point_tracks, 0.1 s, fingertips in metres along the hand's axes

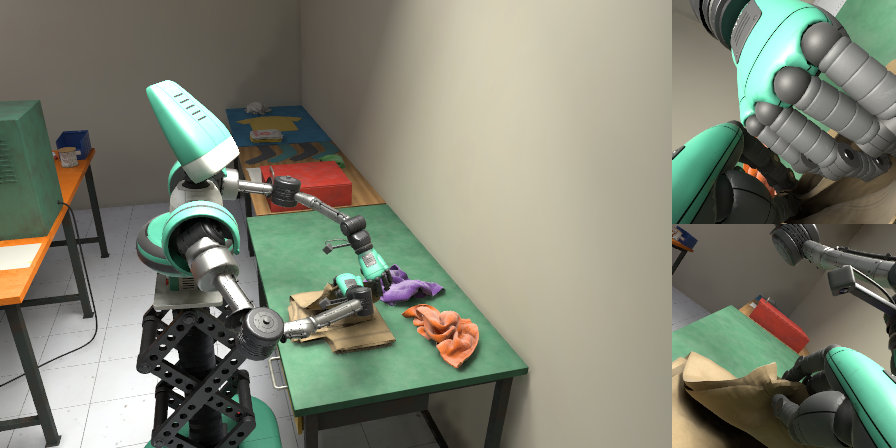R 12 224 1627, -14 52 84, -19 -85 49, 0, tips 22 58 118, 21 74 125, 6 48 126, -13 56 122, -28 59 109. L 129 212 1635, 32 77 56, -28 -49 83, 0, tips 15 -37 124, 22 -50 126, 8 -50 126, -13 -47 122, -27 -49 109. Base. Camera 1841, 1 -90 -43
0: (344.9, 278.5, 1.526)
1: (339.3, 298.3, 1.622)
2: (338.1, 292.4, 1.632)
3 thumb: (0.022, 0.058, 0.118)
4 index: (0.021, 0.074, 0.125)
5 middle: (0.006, 0.048, 0.126)
6 ring: (-0.013, 0.056, 0.122)
7 little: (-0.028, 0.059, 0.109)
10: (365.7, 263.1, 1.568)
11: (375.5, 289.0, 1.643)
12: (377.7, 292.9, 1.627)
13 thumb: (0.015, -0.037, 0.124)
14 index: (0.022, -0.050, 0.126)
15 middle: (0.008, -0.050, 0.126)
16 ring: (-0.013, -0.047, 0.122)
17 little: (-0.027, -0.049, 0.109)
base: (0.000, 0.000, 0.000)

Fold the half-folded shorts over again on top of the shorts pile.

0: (346.5, 287.7, 1.513)
1: (340.5, 306.0, 1.611)
2: (339.3, 299.9, 1.621)
3 thumb: (0.019, 0.075, 0.107)
4 index: (0.021, 0.062, 0.123)
5 middle: (0.005, 0.037, 0.120)
7 little: (-0.028, 0.060, 0.109)
10: (367.4, 272.3, 1.555)
11: (377.7, 297.2, 1.633)
12: (380.0, 301.3, 1.616)
13 thumb: (0.020, -0.073, 0.106)
14 index: (0.018, -0.029, 0.115)
15 middle: (0.005, -0.039, 0.120)
16 ring: (-0.013, -0.048, 0.122)
